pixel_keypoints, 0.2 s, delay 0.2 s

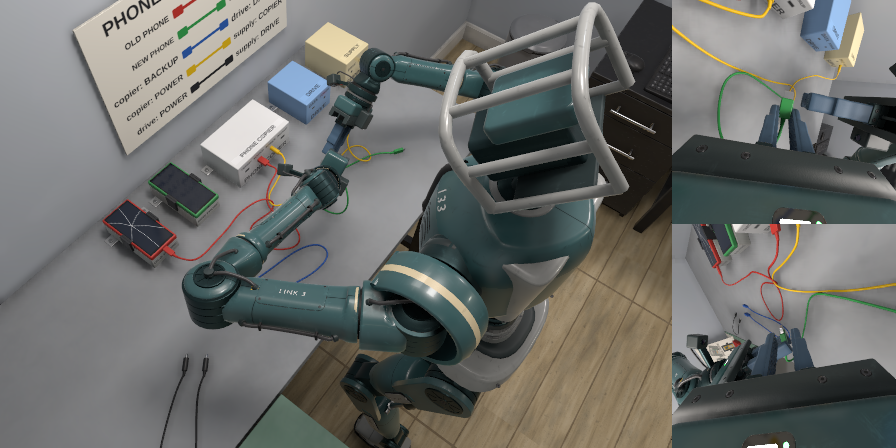R -11 -166 1248, -47 83 30, 39 -11 91, 21. L -10 -122 1244, 10 -28 95, 48 -83 -29, 15. Base. Camera 1122, 5 -52 -85

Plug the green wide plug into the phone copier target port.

R541294497509362512520363508 L478429498485415504480426498 B500500500
